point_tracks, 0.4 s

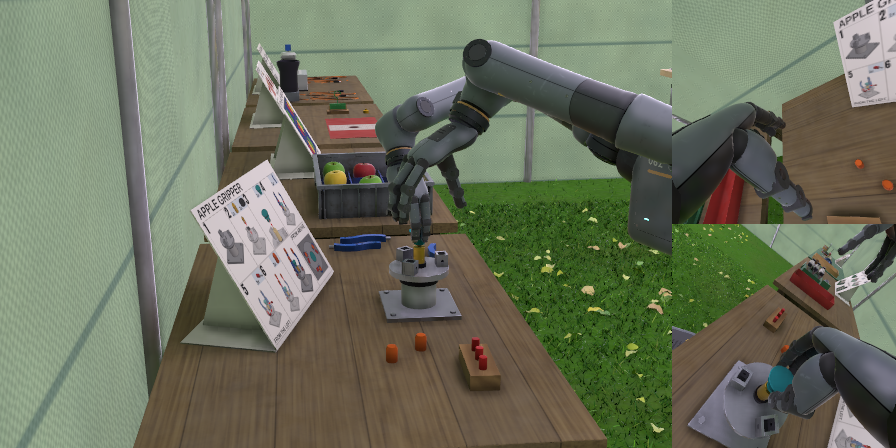R 166 15 1629, 9 95 31, 6 30 -95, 28, tips 17 23 124, 26 69 125, 6 67 125, -14 43 56. L 147 -30 1293, 2 96 29, 92 -13 36, 96, tips 17 13 122, 29 -106 123, 6 -107 125, -18 -107 121. Base. Camera 1510, -2 -96 -29
0: (413.8, 172.6, 1.592)
1: (415.5, 226.6, 1.652)
2: (419.4, 234.1, 1.606)
3: (0.017, 0.023, 0.124)
4: (0.026, 0.069, 0.125)
5: (0.006, 0.067, 0.125)
6: (-0.014, 0.043, 0.056)
10: (427.8, 129.8, 1.258)
11: (458.5, 199.8, 1.314)
12: (394.4, 208.8, 1.272)
13: (0.017, 0.013, 0.122)
14: (0.029, -0.106, 0.123)
15: (0.006, -0.107, 0.125)
16: (-0.018, -0.107, 0.121)
base: (0.000, 0.000, 0.000)

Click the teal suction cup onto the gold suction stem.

0: (414.0, 173.5, 1.592)
1: (415.7, 227.2, 1.654)
2: (419.8, 235.1, 1.605)
3: (0.017, 0.022, 0.124)
4: (0.026, 0.070, 0.125)
5: (0.006, 0.068, 0.124)
6: (-0.013, 0.042, 0.057)
10: (427.9, 129.7, 1.258)
11: (458.5, 199.7, 1.314)
12: (394.5, 208.7, 1.272)
